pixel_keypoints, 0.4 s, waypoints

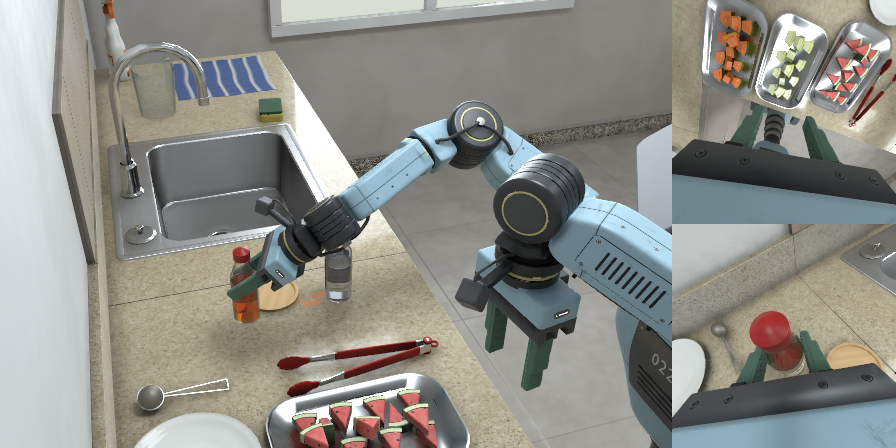R -167 101 1243, -77 50 41, 8 -56 83, 44. L 197 150 807, 1 84 54, -43 -48 76, 56. Camera 1841, 0 -83 -55

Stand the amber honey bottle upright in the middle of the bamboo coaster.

R455533502400599504406569497 L689570500654669500696732500
